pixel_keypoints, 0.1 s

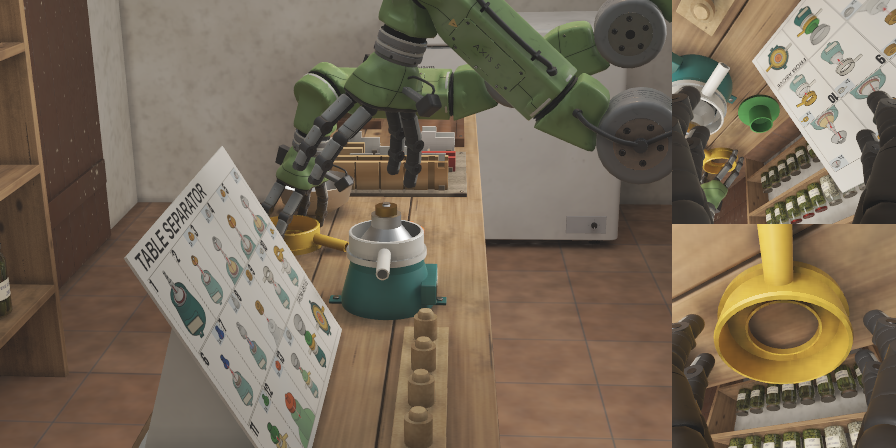R -80 6 1772, -24 86 45, -50 29 -82, 126, tips 18 -71 147, 18 71 147, -18 71 147, -18 -71 146. L 27 -67 1293, -30 87 38, -79 0 -61, 126, tips 18 74 147, 18 -74 146, -18 -74 146, -18 74 146. Base. Camera 594, -3 -95 -32

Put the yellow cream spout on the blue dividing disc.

R468411500472488496432521504t500511500i500491500m500490500r500511500 L551285500473415500564421500t500499500i500500500m500500500r500500500 B500500500
